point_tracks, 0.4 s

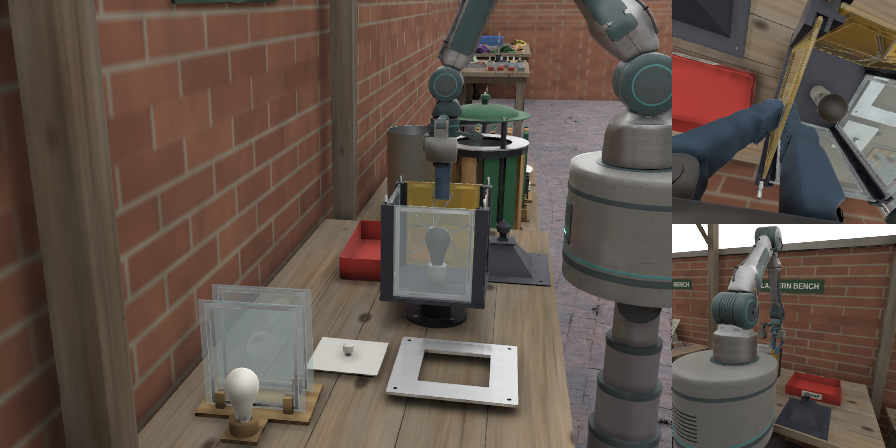R 242 -69 1693, 1 96 29, -22 28 -93, 3. Base. Camera 684, -1 -96 -29
0: (443.3, 140.5, 1.659)
1: (441.9, 191.5, 1.704)
2: (441.0, 193.9, 1.682)
base: (0.000, 0.000, 0.000)

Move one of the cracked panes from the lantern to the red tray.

0: (444.9, 104.1, 1.636)
1: (443.3, 156.9, 1.679)
2: (442.6, 158.7, 1.660)
